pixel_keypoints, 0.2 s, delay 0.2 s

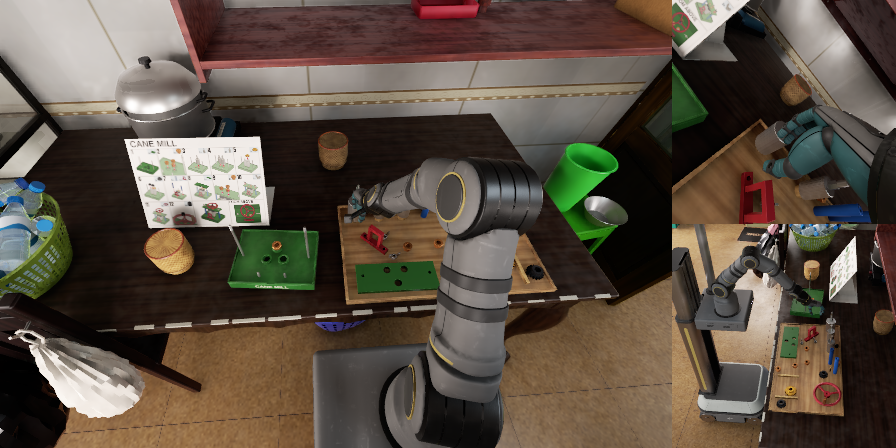R 65 -34 849, -4 55 84, -21 -82 53, 36, tips 13 15 105, 18 64 106, 3 64 106. Base. Camera 1542, 0 -61 -79

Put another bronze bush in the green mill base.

R569449515564503507557477515t500500500i500500500m500500500 B500500500
